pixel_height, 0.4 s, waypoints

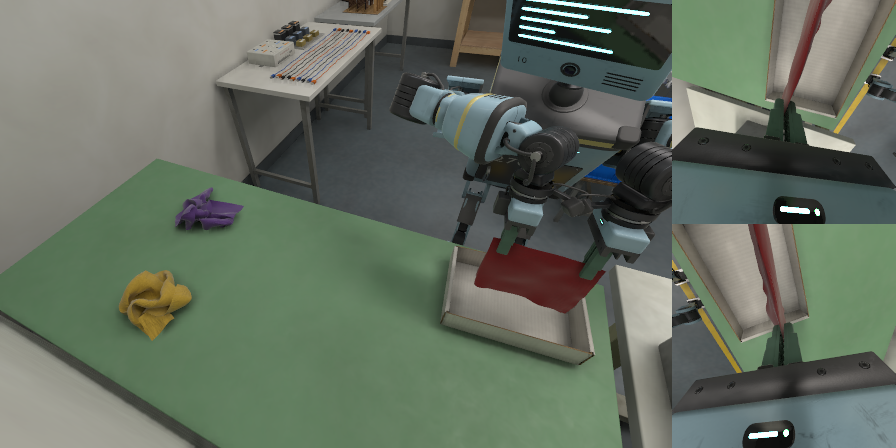R 317 524 406, -9 98 -19, -39 -21 -90, 3. L 450 525 342, -8 98 -19, 39 21 90, 4. Base. Camera 751, -4 73 68, 100 5 0

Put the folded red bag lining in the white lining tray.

R501269210490494504497 L586292209489494504496 B500500500
